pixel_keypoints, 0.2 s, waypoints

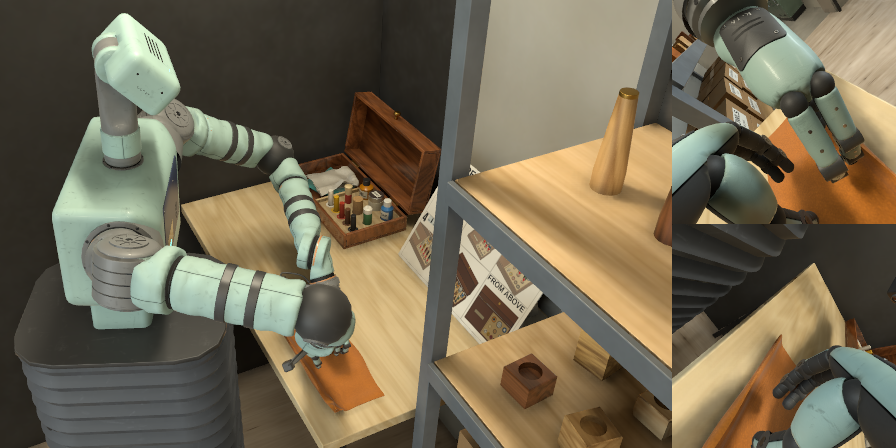R -47 279 1607, 19 72 66, -38 -57 73, 32, tips 13 17 104, 18 62 105, 3 61 105. L -8 255 1636, 0 81 58, -50 -50 70, 39, tips 13 -13 105, 17 -65 106, 4 -65 105. Base. Camera 1218, 0 -81 -59

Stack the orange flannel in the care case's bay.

R463648509482714508471687510t500499500 L497626503492676502503699504t500501500i500500500m499500500 B500500500
